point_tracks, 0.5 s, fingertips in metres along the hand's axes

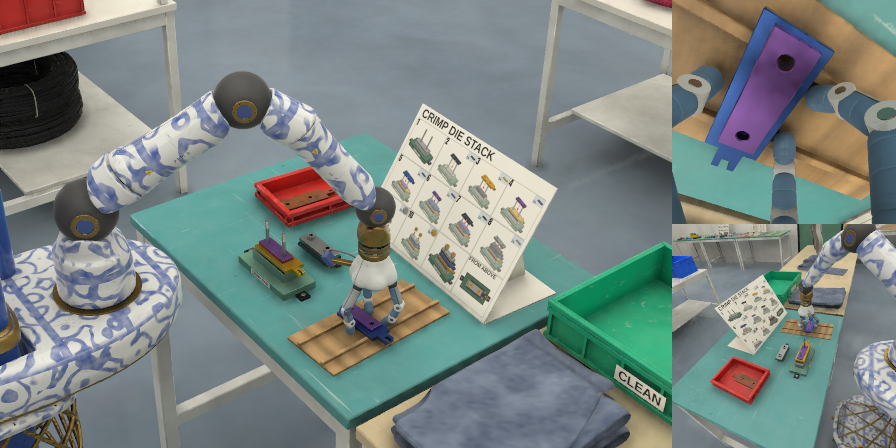R 70 180 2022, -1 84 54, 77 -34 54, 55, tips 0 -54 146, 23 13 147, -22 13 147. Base. Camera 1279, 1 -84 -55
0: (372.5, 265.2, 1.957)
1: (356.4, 323.4, 2.002)
2: (385.2, 308.2, 2.043)
3 thumb: (0.000, -0.054, 0.146)
4 index: (0.023, 0.013, 0.147)
5 middle: (-0.022, 0.013, 0.147)
base: (0.000, 0.000, 0.000)

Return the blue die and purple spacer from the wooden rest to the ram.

0: (372.5, 265.3, 1.957)
1: (361.7, 320.6, 2.010)
2: (380.0, 311.0, 2.035)
3 thumb: (0.000, -0.027, 0.146)
4 index: (0.013, 0.008, 0.146)
5 middle: (-0.014, 0.007, 0.147)
